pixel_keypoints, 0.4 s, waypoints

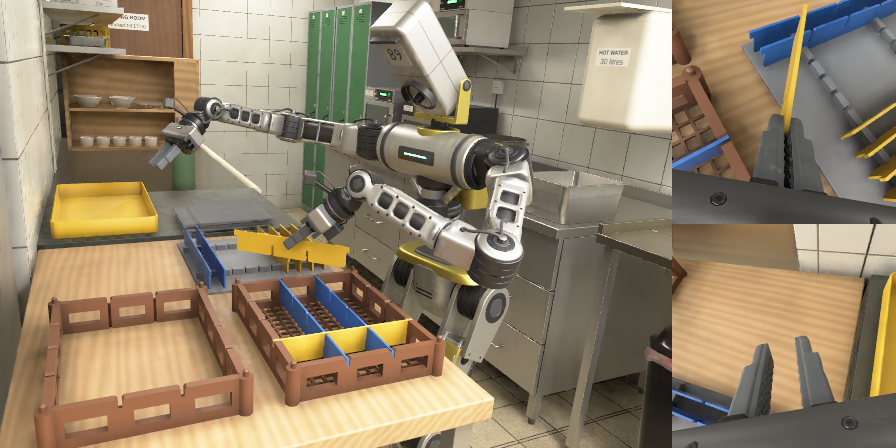R -452 -153 1402, -53 75 -39, -76 -22 61, 20. L -96 39 1181, -74 55 39, 30 -25 92, 3. Base. Camera 497, 6 -96 -28

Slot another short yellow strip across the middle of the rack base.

R352360500 L520492452472548418473552422 B500500500
